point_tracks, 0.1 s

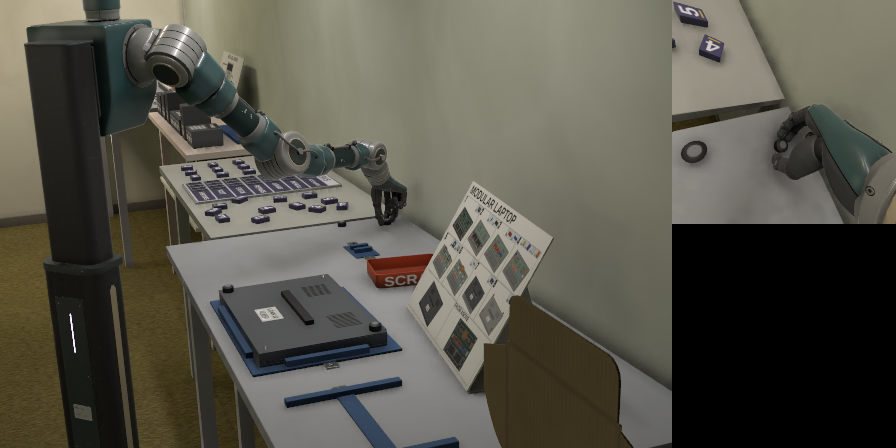R 130 -14 2494, 3 96 27, 53 -25 81, 28, tips 15 27 123, 24 69 125, 6 70 125, -10 40 66, -21 39 59. Base. Camera 704, -4 -96 -28
0: (383.3, 173.4, 2.461)
1: (379.7, 220.0, 2.474)
2: (388.5, 215.6, 2.513)
3: (0.015, 0.027, 0.123)
4: (0.024, 0.069, 0.125)
5: (0.006, 0.070, 0.125)
6: (-0.010, 0.040, 0.066)
7: (-0.021, 0.039, 0.059)
base: (0.000, 0.000, 0.000)

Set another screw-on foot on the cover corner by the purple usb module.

0: (383.2, 173.3, 2.461)
1: (381.0, 219.3, 2.480)
2: (387.2, 216.2, 2.507)
3: (0.015, 0.028, 0.123)
4: (0.024, 0.068, 0.125)
5: (0.006, 0.069, 0.125)
6: (-0.010, 0.041, 0.066)
7: (-0.021, 0.040, 0.059)
